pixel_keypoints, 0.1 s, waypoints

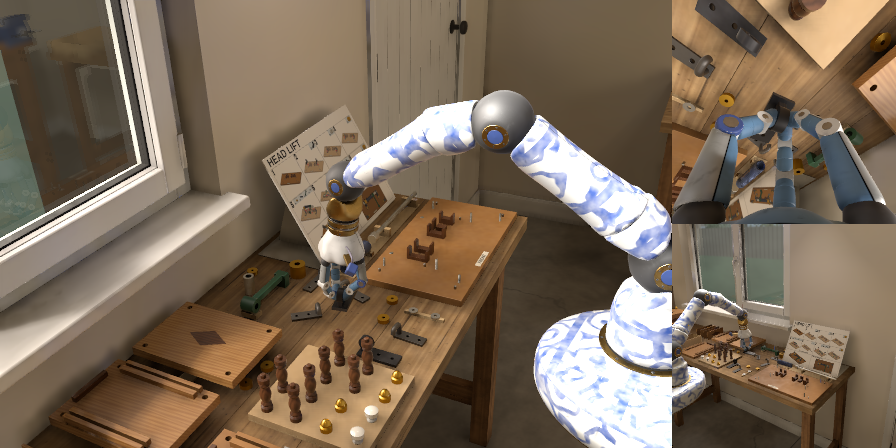R 4 138 1409, -6 86 50, -95 -20 25, 1, tips 0 -13 145, 5 4 145, -4 4 146. Base. Camera 893, -5 -88 -47

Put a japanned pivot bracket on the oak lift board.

R505525500513604497489596502t500526483i470482471m531481469 B557423546
